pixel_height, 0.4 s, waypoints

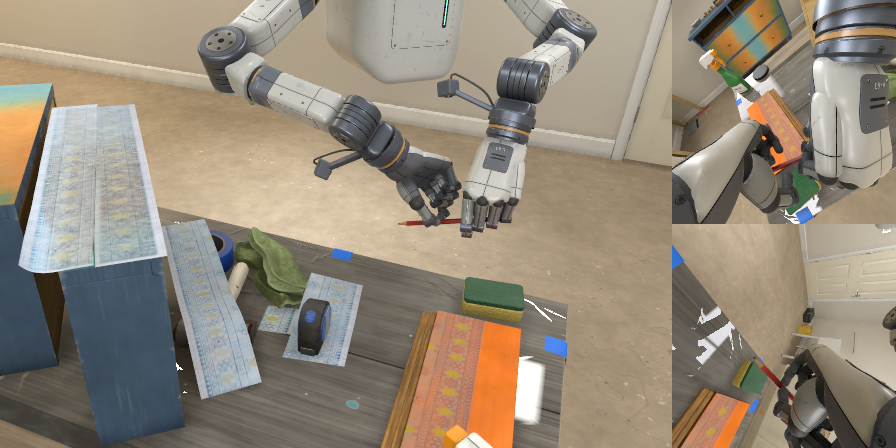R 186 468 797, 53 71 -46, 52 15 84, 0, tips 17 35 106, 19 53 108, 6 44 64, -10 42 57, -22 41 52. L 223 453 775, 2 98 20, 39 -19 90, 17, tips 17 -24 107, 17 -69 108, 6 -43 73, -10 -40 64, -22 -40 57. Camera 612, 2 51 86, 100 -4 0

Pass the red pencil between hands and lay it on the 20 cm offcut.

Rt501504499i501496498m500500501r500500500l500500500 L472220166t500500499i500500500m500500502r500500502l500500501
